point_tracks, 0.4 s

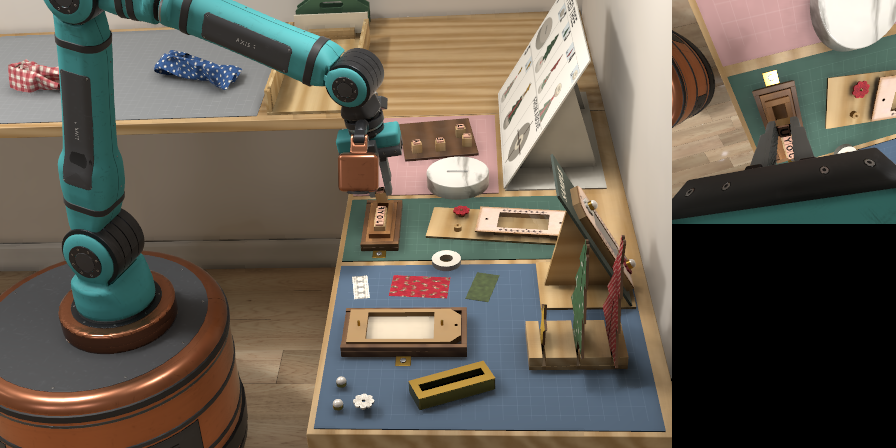R 81 -65 1963, 22 84 50, 97 -13 -20, 19. Camera 1862, -8 -84 -53
0: (365.9, 129.8, 1.903)
1: (368.9, 189.0, 1.967)
2: (389.6, 186.1, 1.959)

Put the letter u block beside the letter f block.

0: (365.0, 136.4, 1.910)
1: (373.5, 194.3, 1.972)
2: (384.2, 192.7, 1.968)
